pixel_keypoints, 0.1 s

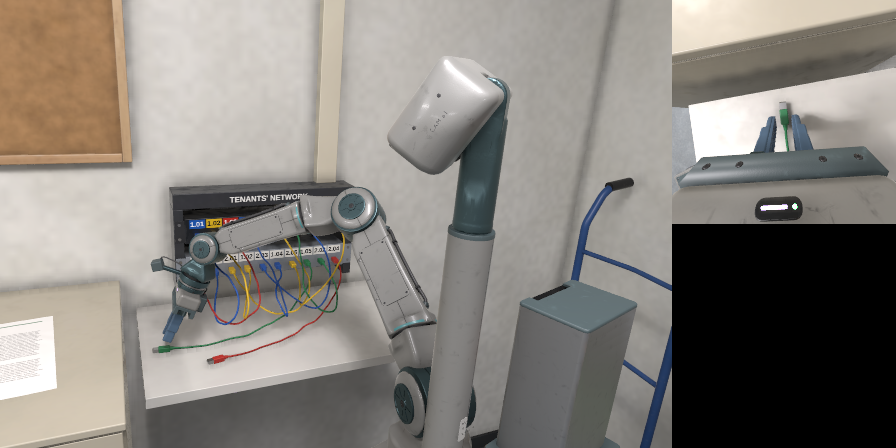R -384 251 1201, -45 88 14, -29 -29 91, 22. Base. Camera 660, 5 -95 -30

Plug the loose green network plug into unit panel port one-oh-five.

R353605504331679504331665504 B500500500
